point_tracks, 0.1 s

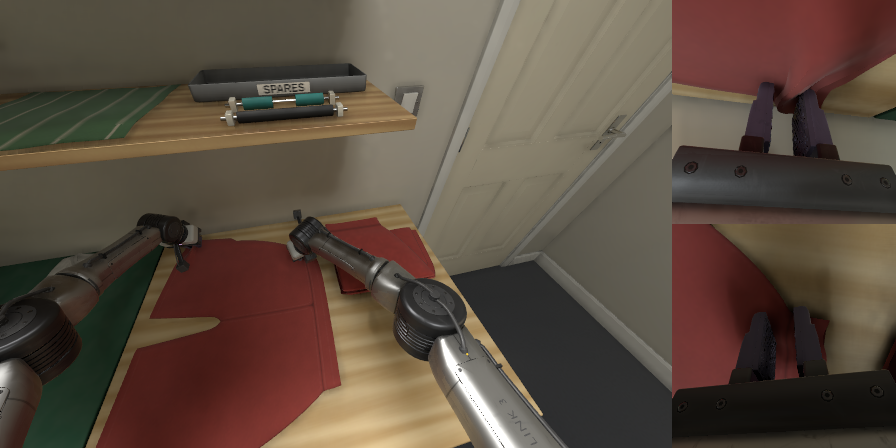R -109 95 733, -21 38 90, 87 -35 35, 20. L -485 62 765, -8 30 95, -98 12 -13, 20. Base. Head 0 45. Camera 607, 0 -71 -71
0: (305.2, 240.5, 0.625)
1: (296.2, 254.4, 0.726)
2: (307.3, 249.5, 0.740)
10: (171.5, 232.0, 0.651)
11: (186.7, 242.0, 0.763)
12: (199.2, 240.4, 0.768)
base: (0.000, 0.000, 0.000)
head: (0.001, 0.784)

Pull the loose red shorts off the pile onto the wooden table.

0: (304.0, 240.7, 0.624)
1: (295.9, 254.3, 0.726)
2: (305.7, 250.1, 0.738)
10: (172.7, 232.1, 0.652)
11: (188.5, 241.9, 0.764)
12: (199.4, 240.6, 0.768)
